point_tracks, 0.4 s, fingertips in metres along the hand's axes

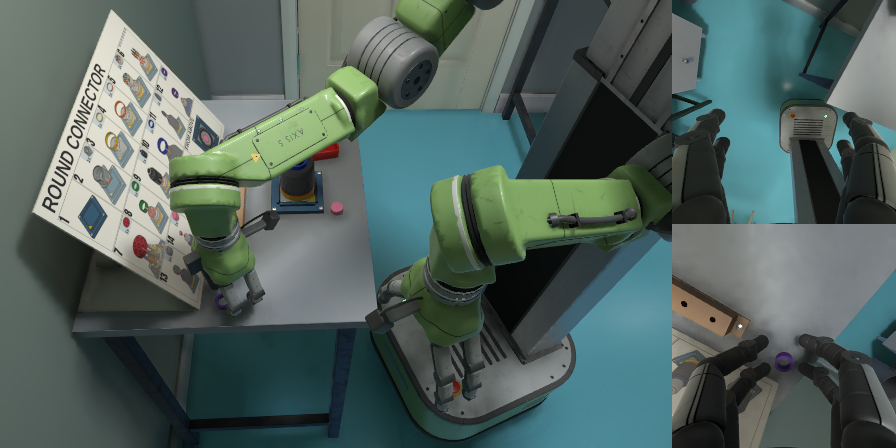R -161 101 811, -3 58 81, 60 66 -45, 33, tips 18 -24 146, 18 24 146, -18 25 147, -18 -24 147. L 109 143 636, -4 58 81, -40 -75 52, 126, tips 18 74 147, 18 -74 147, -18 -74 147, -18 74 147. Base. Camera 749, 4 -58 -81
0: (220.5, 245.9, 0.713)
1: (223.1, 275.9, 0.822)
2: (240.4, 300.1, 0.799)
3 thumb: (0.018, -0.024, 0.146)
4 index: (0.018, 0.024, 0.146)
5 middle: (-0.018, 0.025, 0.147)
6 ring: (-0.018, -0.024, 0.147)
10: (444.4, 293.5, 0.538)
11: (396.5, 290.7, 0.674)
12: (454.8, 395.2, 0.598)
13 thumb: (0.018, 0.074, 0.147)
14 index: (0.018, -0.074, 0.147)
15 middle: (-0.018, -0.074, 0.147)
16 ring: (-0.018, 0.074, 0.147)
base: (0.000, 0.000, 0.000)

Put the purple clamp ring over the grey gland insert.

0: (220.9, 250.2, 0.722)
1: (223.4, 279.3, 0.831)
2: (240.4, 303.1, 0.808)
6 ring: (-0.018, -0.025, 0.147)
10: (444.2, 293.5, 0.538)
11: (396.4, 290.8, 0.674)
12: (454.6, 395.2, 0.598)
